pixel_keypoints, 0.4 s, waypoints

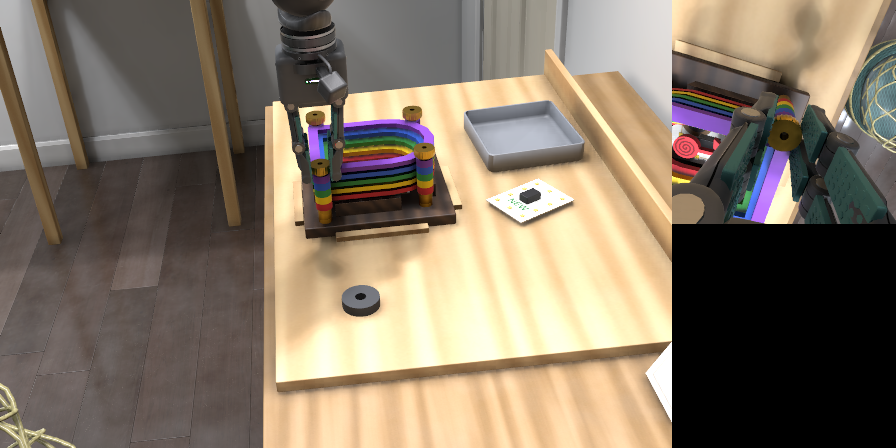R -20 -80 1093, 7 84 53, -99 10 -2, 22. Camera 640, -8 -84 -54

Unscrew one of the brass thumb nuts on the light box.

R475268499490394510476412489
